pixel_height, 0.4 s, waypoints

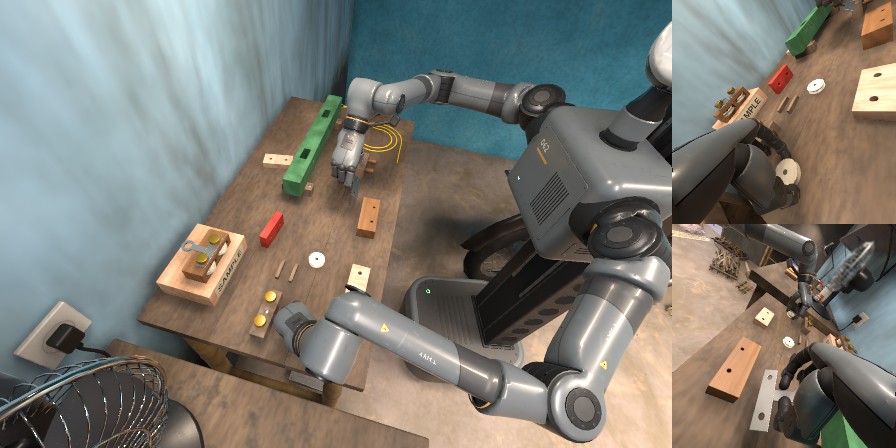R 71 590 616, 1 100 0, -39 1 -92, 1, tips 16 32 108, 25 56 109, 6 44 66, -13 42 58. L -32 658 228, 0 100 0, 62 0 -78, 20, tips 17 -21 123, 26 -71 125, 6 -44 67, -13 -42 60. Base. Camera 674, 5 78 62, 100 -6 0

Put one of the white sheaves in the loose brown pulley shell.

R351196081500495500499t501505498i500495497m500500501r500500500 L300333015501500500485t501492499i500508498m500499497r500499497 B500500500
